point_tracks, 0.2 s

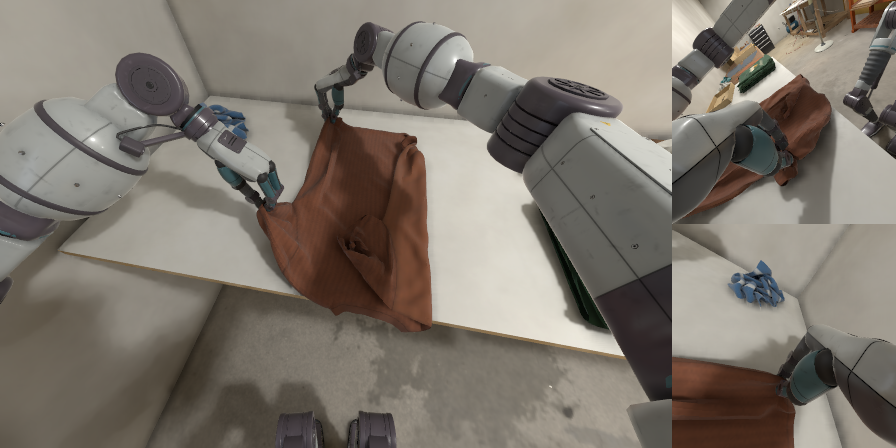R -21 -365 788, -4 55 83, -86 -44 25, 0, tips 21 47 153, 29 64 155, 4 58 154. L -166 -51 516, 3 58 82, -98 -16 15, 0, tips 26 -56 152, 30 -75 152, 8 -64 156. Base. Head 0 55. Camera 493, 0 -57 -82
0: (329.5, 78.2, 0.688)
1: (331.2, 116.9, 0.785)
2: (326.2, 115.0, 0.790)
3: (0.021, 0.047, 0.153)
4: (0.029, 0.064, 0.155)
5: (0.004, 0.058, 0.154)
10: (240.9, 156.7, 0.418)
11: (256.5, 199.7, 0.517)
12: (264.8, 200.9, 0.514)
13: (0.026, -0.056, 0.152)
14: (0.030, -0.075, 0.152)
15: (0.008, -0.064, 0.156)
base: (0.000, 0.000, 0.000)
head: (0.001, 0.959)

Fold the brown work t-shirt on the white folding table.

0: (330.3, 77.9, 0.687)
1: (331.7, 116.8, 0.784)
2: (326.6, 114.8, 0.789)
3: (0.026, 0.083, 0.138)
4: (0.029, 0.038, 0.143)
5: (0.007, 0.048, 0.148)
10: (242.9, 155.8, 0.414)
11: (257.6, 199.2, 0.514)
12: (266.2, 200.5, 0.511)
13: (0.026, -0.085, 0.137)
14: (0.029, -0.061, 0.147)
15: (0.007, -0.050, 0.147)
